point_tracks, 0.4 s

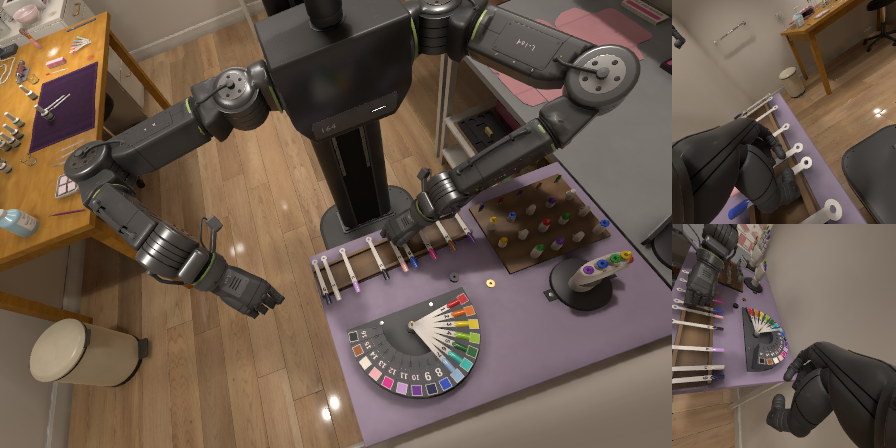R -130 138 648, 20 47 86, 89 28 -36, 10, tips 15 23 91, 15 56 91, 5 37 62, -8 34 55, -18 32 50. L 155 22 858, 15 32 93, 92 -40 -1, 6, tips 15 -26 90, 15 -53 92, 5 -36 62, -8 -34 56, -18 -33 49. Base. Camera 809, -20 -47 -86
0: (237.7, 274.7, 0.545)
1: (259.4, 293.5, 0.653)
2: (272.6, 299.2, 0.642)
3: (0.015, 0.023, 0.091)
4: (0.015, 0.056, 0.091)
5: (0.005, 0.037, 0.062)
6: (-0.008, 0.034, 0.055)
7: (-0.018, 0.032, 0.050)
10: (398.2, 215.2, 0.745)
11: (401.8, 229.7, 0.857)
12: (392.3, 233.8, 0.858)
13: (0.015, -0.026, 0.090)
14: (0.015, -0.053, 0.092)
15: (0.005, -0.036, 0.062)
16: (-0.008, -0.034, 0.056)
17: (-0.018, -0.033, 0.049)
base: (0.000, 0.000, 0.000)

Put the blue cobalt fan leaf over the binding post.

0: (237.7, 274.5, 0.545)
1: (259.4, 293.4, 0.654)
2: (272.6, 299.1, 0.643)
6: (-0.008, 0.034, 0.056)
10: (398.4, 216.4, 0.751)
11: (402.1, 230.6, 0.863)
12: (392.5, 234.8, 0.863)
14: (0.015, -0.052, 0.092)
16: (-0.008, -0.034, 0.055)
17: (-0.018, -0.033, 0.050)
